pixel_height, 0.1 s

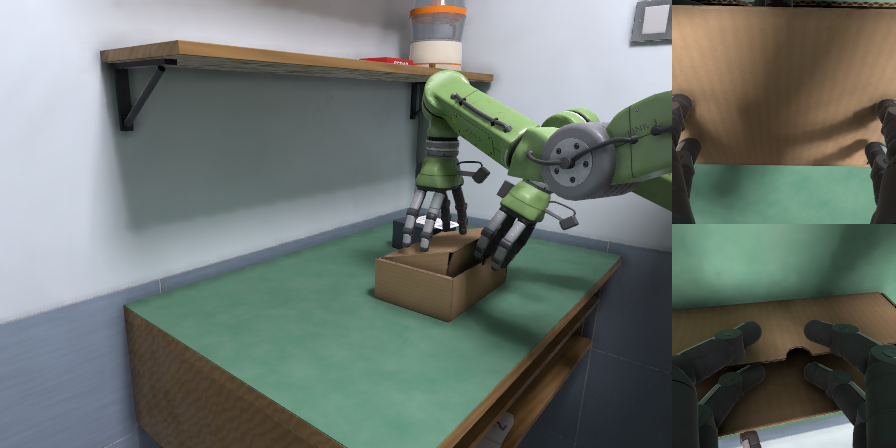R 295 280 830, -41 91 8, -58 -20 -79, 30, tips 18 -23 147, 18 22 146, -18 23 147, -18 -24 147. L 195 246 862, 0 100 0, -65 0 -76, 126, tips 18 75 147, 18 -75 147, -18 -74 146, -18 74 146. Base. Camera 366, 0 26 97, 100 -1 0

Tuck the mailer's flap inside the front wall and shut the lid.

R501247106499500499500t500500500i500500500m500500500r500502500 L437238110500500500500t501498500i500503501m500501500r500500500 B500500500
